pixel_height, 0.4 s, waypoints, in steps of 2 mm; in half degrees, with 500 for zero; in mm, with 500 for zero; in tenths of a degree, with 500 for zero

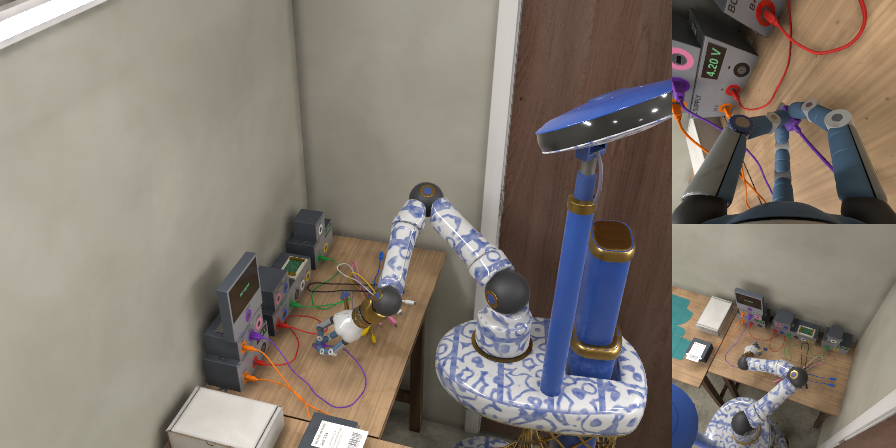R -99 1297 1431, -72 68 17, 66 74 -16, 7, tips 0 -2 144, 15 6 145, -15 6 145. Base. Camera 2189, -2 54 84, 100 4 0

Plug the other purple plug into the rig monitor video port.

R304320453512509509493t500505497i477494487m522494488 B500500500
